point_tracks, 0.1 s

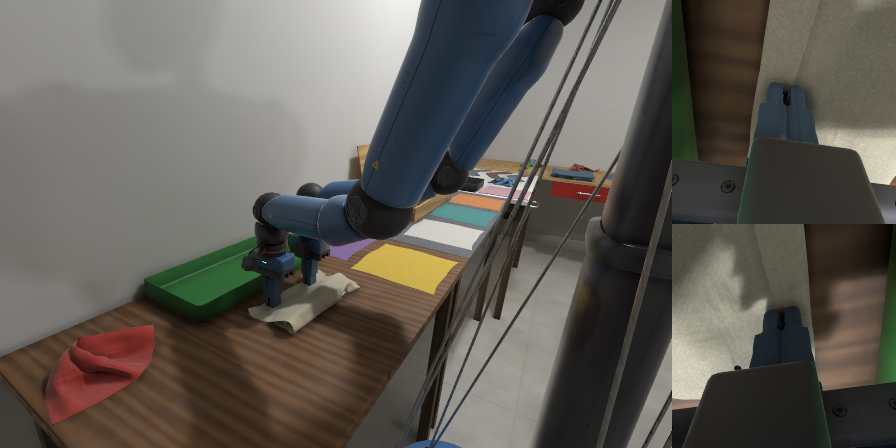R -71 147 938, -4 95 32, -84 -21 50, 4. L -148 180 829, -4 95 32, 84 21 -50, 4. Base. Camera 456, 4 -95 -32
0: (309.3, 236.1, 0.899)
1: (312.0, 279.4, 0.932)
2: (304.8, 276.8, 0.944)
10: (271.3, 252.5, 0.790)
11: (276.0, 300.9, 0.823)
12: (268.4, 297.7, 0.834)
base: (0.000, 0.000, 0.000)

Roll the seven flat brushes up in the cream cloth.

0: (307.8, 236.1, 0.902)
1: (310.9, 279.4, 0.934)
2: (302.9, 276.5, 0.948)
10: (269.7, 252.4, 0.792)
11: (274.8, 300.8, 0.824)
12: (266.3, 297.2, 0.838)
